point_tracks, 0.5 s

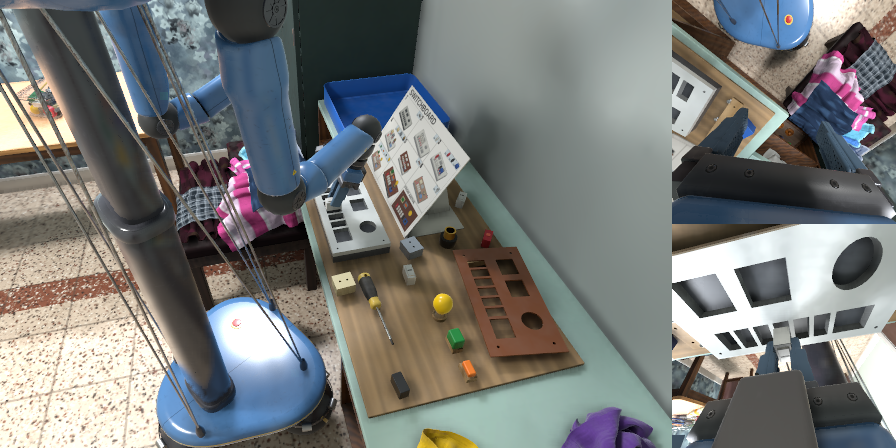R -2 -69 1214, -35 73 59, 23 67 -70, 20. L -184 -275 1320, 0 72 69, -69 -50 52, 94. Base. Camera 1681, 0 -72 -69
0: (350.0, 163.0, 1.143)
1: (332.5, 193.5, 1.228)
2: (335.8, 202.7, 1.200)
10: (269.9, 95.1, 1.237)
11: (262.7, 124.6, 1.350)
12: (286.0, 139.4, 1.290)
base: (0.000, 0.000, 0.000)

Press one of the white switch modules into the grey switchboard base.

0: (350.8, 165.0, 1.147)
1: (334.0, 197.6, 1.225)
2: (335.7, 202.2, 1.211)
10: (270.0, 95.1, 1.237)
11: (262.8, 124.6, 1.350)
12: (286.1, 139.4, 1.291)
